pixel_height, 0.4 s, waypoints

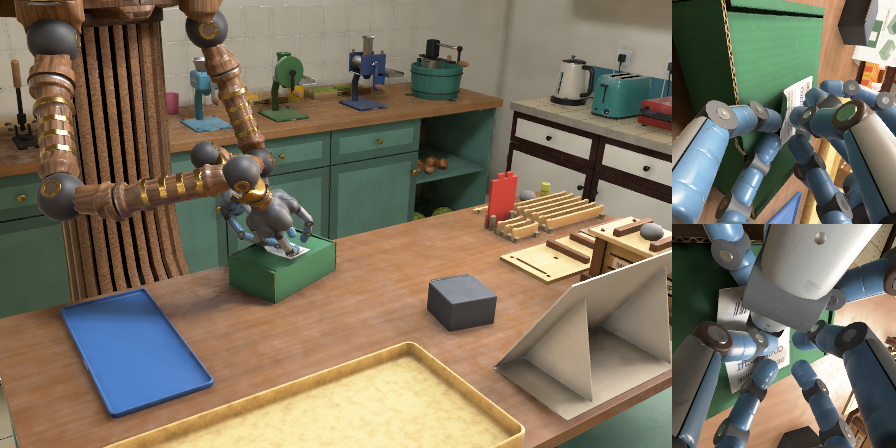R -91 699 1533, 38 79 49, 90 -44 2, 27, tips 0 -22 177, 25 0 179, 0 25 179, -22 0 178. L -151 699 1572, 65 58 -49, 75 -58 32, 19, tips 0 21 179, 17 1 176, 0 -17 177, -20 0 179. Base. Camera 807, 1 39 92, 100 -2 0

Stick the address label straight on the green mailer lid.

R292242100500500500518t500482507i500500500m500500500r487497505 L269234105500501500516t500501500i516499505m500486502r498500500 B500500500
